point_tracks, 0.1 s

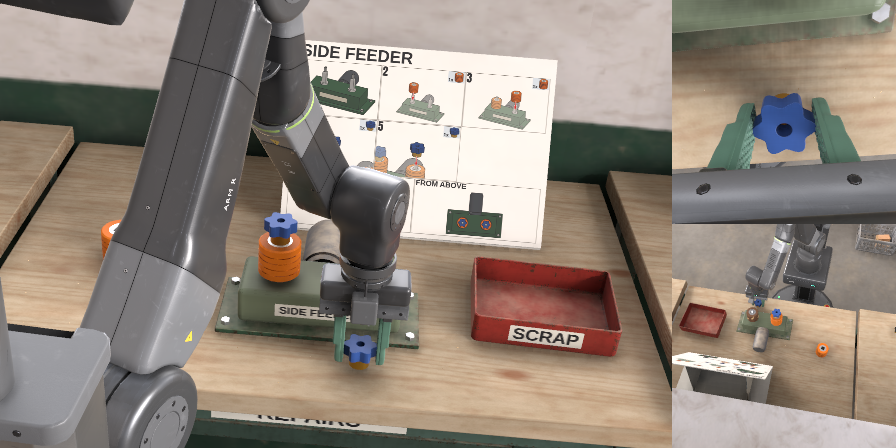R 31 167 1268, -6 85 52, 100 8 -2, 42. Base. Camera 833, 6 -85 -52
0: (365.7, 275.0, 1.205)
1: (335.0, 348.8, 1.268)
2: (382.6, 352.8, 1.267)
base: (0.000, 0.000, 0.000)

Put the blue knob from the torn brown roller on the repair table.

0: (365.4, 280.6, 1.210)
1: (338.5, 354.2, 1.273)
2: (378.5, 357.6, 1.272)
